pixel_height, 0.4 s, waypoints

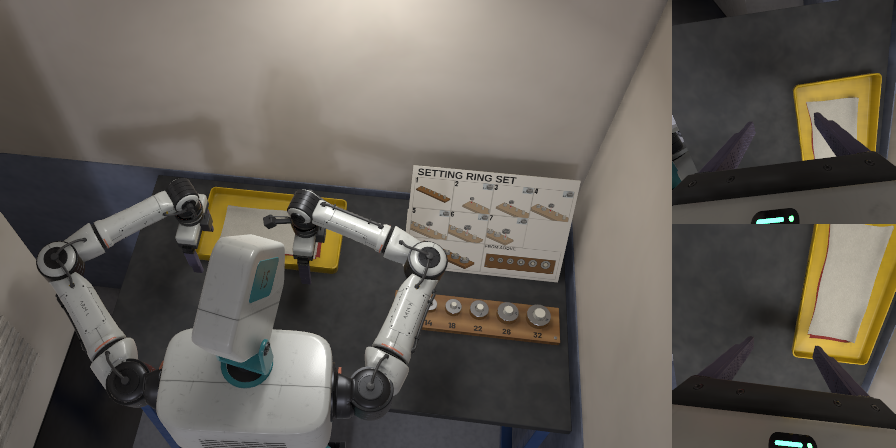R -95 1597 918, 0 100 5, 13 -5 99, 110. L -372 1597 954, 1 100 5, 13 -5 99, 110. Base. Camera 1739, -1 84 54, 100 2 0

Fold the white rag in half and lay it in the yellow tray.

R309266149495500501500 L198254149494500501500
